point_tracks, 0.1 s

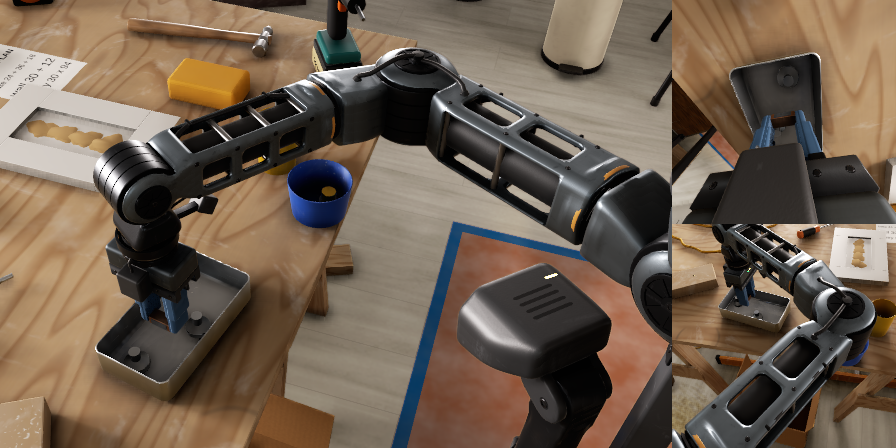R -217 112 957, -3 70 71, -89 -35 30, 32. Camera 1690, 4 -70 -71
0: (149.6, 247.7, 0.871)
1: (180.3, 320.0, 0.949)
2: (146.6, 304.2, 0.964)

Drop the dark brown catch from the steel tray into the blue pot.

0: (165.6, 214.8, 0.869)
1: (191.7, 288.7, 0.948)
2: (164.7, 275.7, 0.961)
